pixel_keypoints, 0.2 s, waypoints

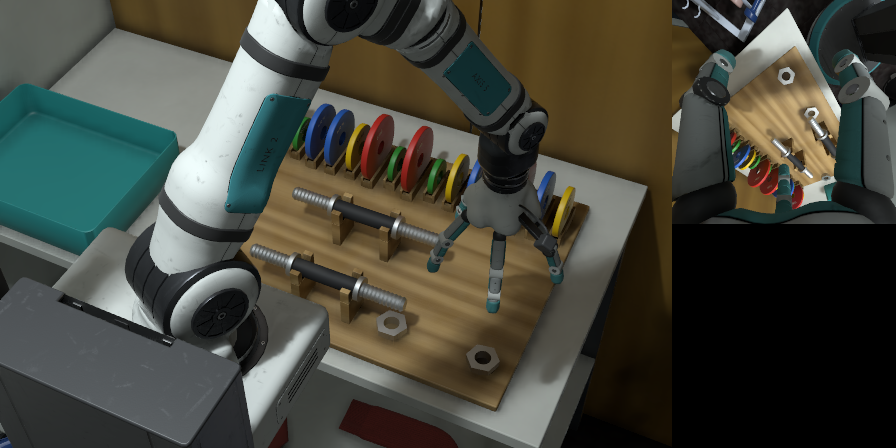R 227 44 1441, 3 69 73, -89 -30 33, 158, tips 0 -90 147, 85 -28 147, 53 73 147, -53 73 147, -85 -28 147. Base. Camera 1354, -3 -69 -73

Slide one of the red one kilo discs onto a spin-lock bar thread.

R665456500718575500600516500 B495539500
